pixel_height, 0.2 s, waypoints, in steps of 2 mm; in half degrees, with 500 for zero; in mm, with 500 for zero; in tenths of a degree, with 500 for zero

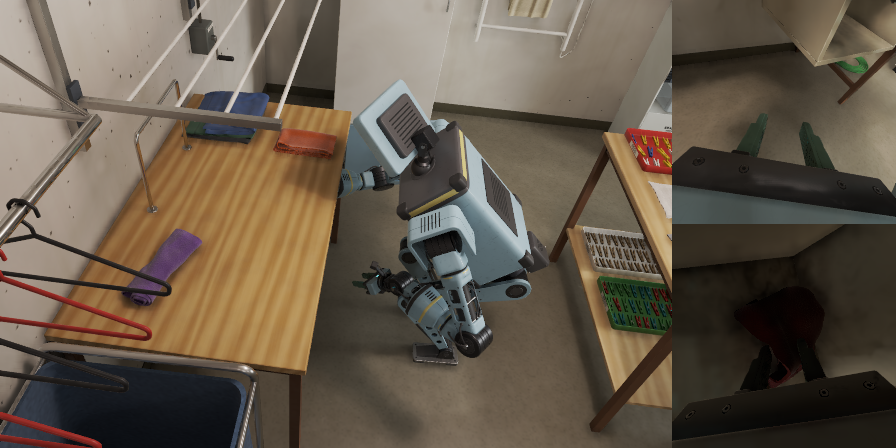R -149 1511 1692, -73 68 9, -66 -73 17, 36. L 186 1533 1319, -61 58 54, 67 2 74, 46. Base. Camera 1994, 4 69 73, 100 -6 0

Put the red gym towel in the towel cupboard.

R281203246490510501500 L359279231
